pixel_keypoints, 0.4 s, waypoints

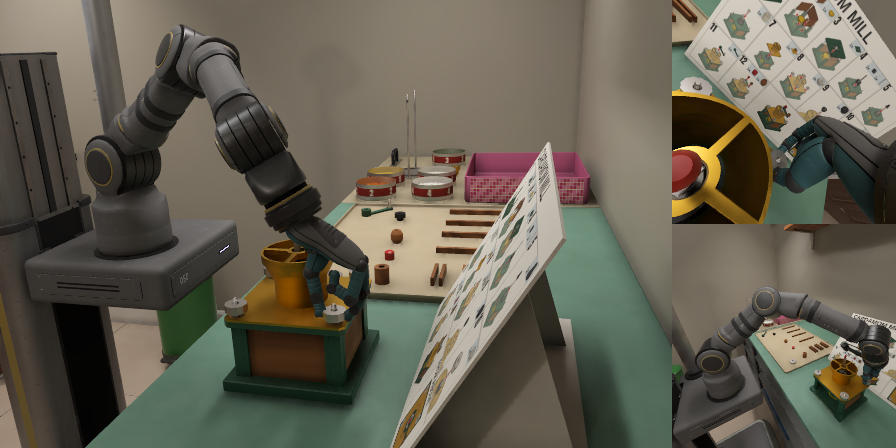R -1 99 672, -8 94 33, 95 18 -27, 10, tips 9 24 104, 15 54 104, 6 38 53. Base. Camera 1203, -6 -96 -29

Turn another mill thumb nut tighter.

R507481499483623500511633497t500497500i500502500m500500500 B500500500
